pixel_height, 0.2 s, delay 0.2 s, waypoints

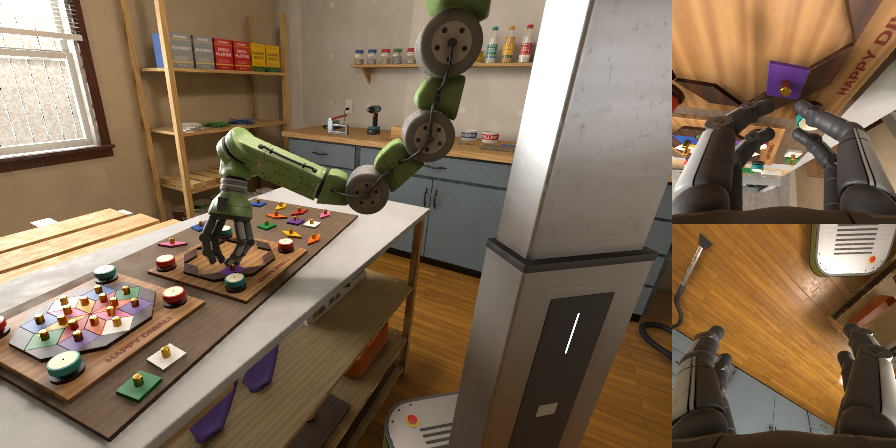R 773 295 1108, 0 100 0, -98 0 -20, 126, tips 18 -74 147, 18 74 147, -18 74 147, -18 -74 147. L -244 373 705, -10 91 -40, 97 0 -25, 21, tips 19 19 147, 18 -18 147, -18 -18 147, -18 18 147. Base. Camera 442, 1 37 93, 100 -2 0

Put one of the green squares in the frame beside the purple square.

R570183147500500500500 L217260080501501500501t500501500i500500500m500501499r500500500 B501500500
